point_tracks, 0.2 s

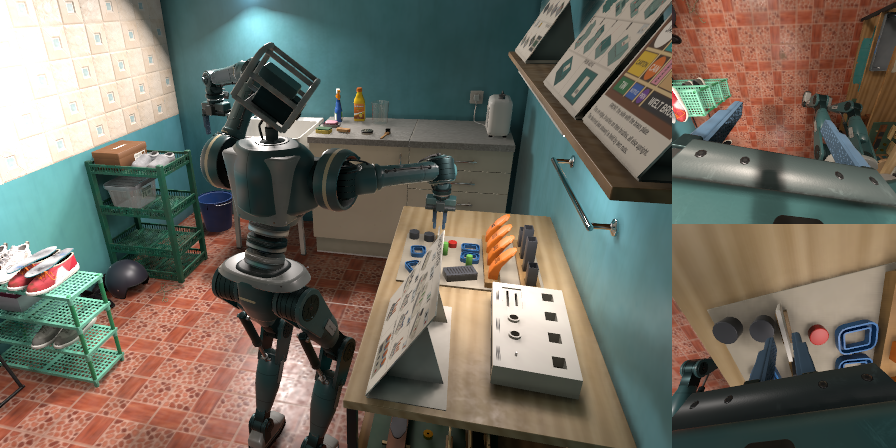R 399 6 1817, 2 90 43, 97 9 -23, 23. L -464 -364 1871, 2 90 43, 87 19 -45, 110. Base. Camera 870, -3 -90 -43
0: (440.3, 195.7, 1.765)
1: (432.4, 224.0, 1.822)
2: (443.7, 224.9, 1.812)
10: (214.7, 101.1, 1.820)
11: (231.3, 133.4, 1.842)
12: (206.5, 130.0, 1.900)
base: (0.000, 0.000, 0.000)

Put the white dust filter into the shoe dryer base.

0: (439.7, 199.5, 1.771)
1: (432.1, 227.6, 1.827)
2: (443.4, 228.5, 1.817)
